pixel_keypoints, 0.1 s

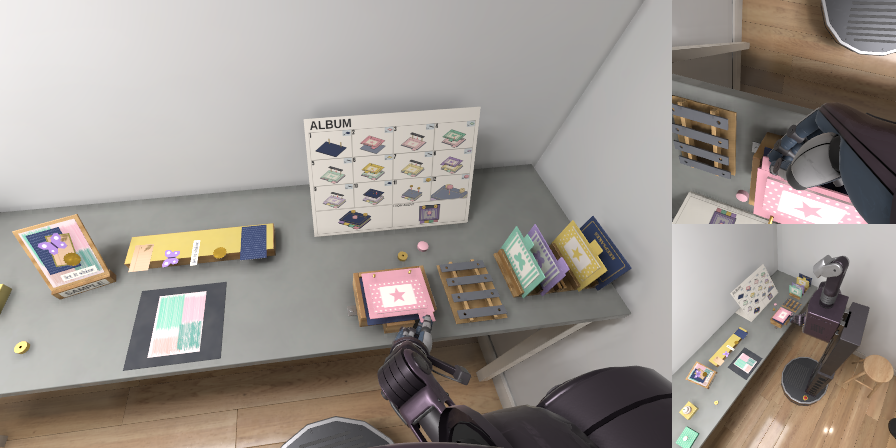R 183 195 666, 43 -59 68, -5 74 67, 0, tips 13 36 103, 19 44 105, 5 44 105, -8 36 47, -18 35 42. Base. Camera 1576, 0 -59 -81

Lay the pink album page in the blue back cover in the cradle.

R572727514589642511587650511t506534477i495479488m498479486r500500500l500500500 B500500500
